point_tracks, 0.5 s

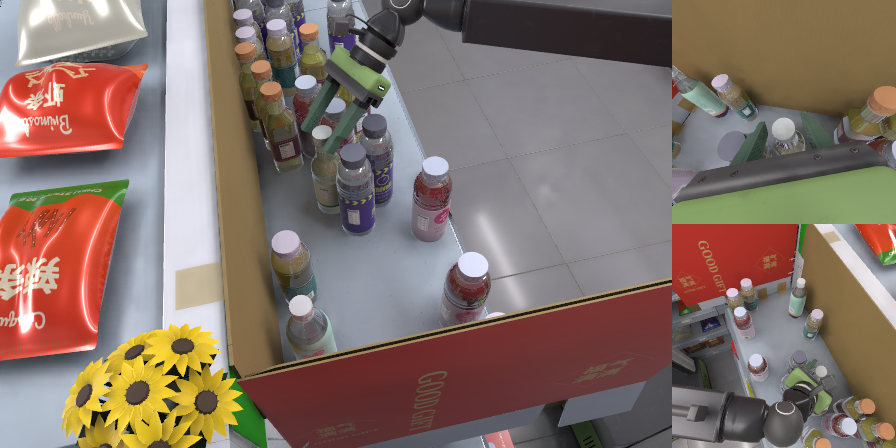R -29 -156 857, -53 77 36, -58 -64 50, 58. Camera 809, -9 -57 -82
0: (356.1, 75.3, 0.814)
1: (331.6, 147.2, 0.838)
2: (306.6, 122.9, 0.877)

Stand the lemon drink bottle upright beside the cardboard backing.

0: (353.7, 78.7, 0.816)
1: (324.3, 144.4, 0.853)
2: (312.2, 132.5, 0.872)
